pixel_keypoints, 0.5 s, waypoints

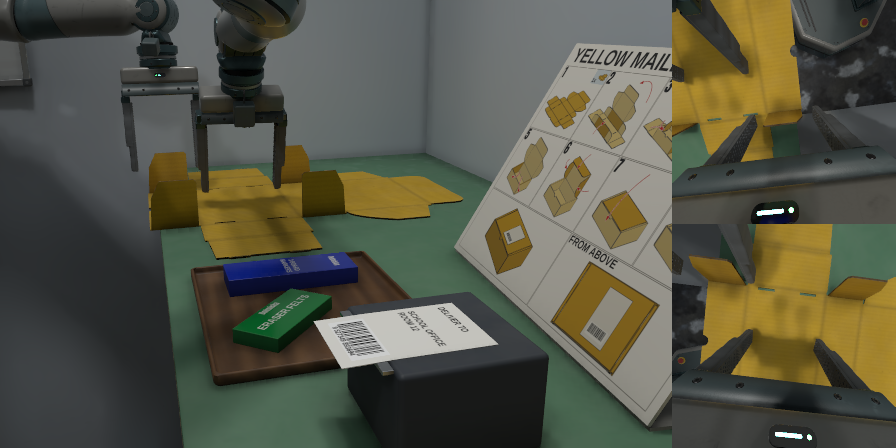R -162 -73 1140, -8 83 55, 97 -7 24, 110. L -302 -110 1196, 4 98 18, -96 9 -26, 100. Base. Camera 290, -1 -96 -29

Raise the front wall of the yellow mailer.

R406368511369465510443456512 L337311504308416505376410504 B500500500
